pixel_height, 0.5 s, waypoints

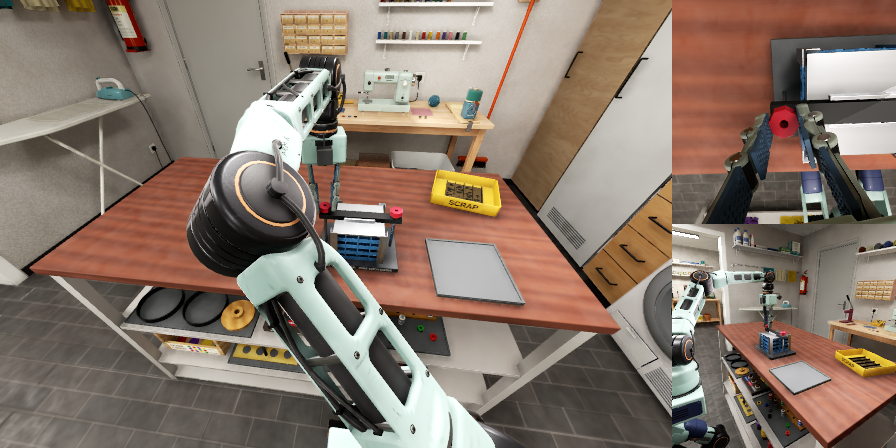R -28 366 522, 0 100 0, 99 0 12, 29. Base. Head 6 40. Camera 521, 0 64 77, 100 0 0

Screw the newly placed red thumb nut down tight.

R324202154500499500515 E499500
